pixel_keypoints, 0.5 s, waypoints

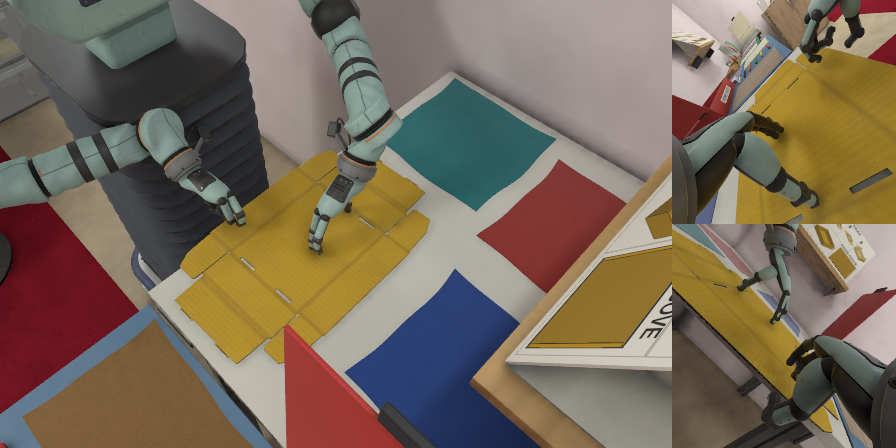R -186 -3 957, 26 74 61, 67 31 -67, 28, tips 13 12 90, 13 67 92, 5 37 63. L -7 6 936, 1 58 81, 58 -66 47, 81, tips 13 10 103, 18 -89 104, 3 -89 106. Base. Camera 780, -1 -58 -81

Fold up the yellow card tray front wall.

R368416501388490503404503499t500500500i500499500m500500500 L494440506510480504479533507t500500500i500500500m500501500 B500500500
